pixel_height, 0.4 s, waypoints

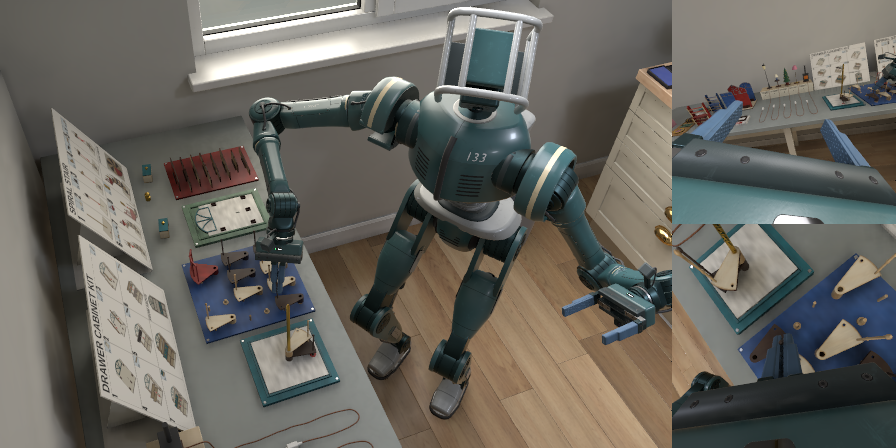R -97 1344 1053, -5 85 -53, -100 0 9, 2. L 546 1124 807, -91 7 -40, -34 41 84, 110. Base. Camera 1411, 3 73 69, 100 -4 0

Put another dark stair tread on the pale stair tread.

R274261186500519500498 L587323287 B500500500
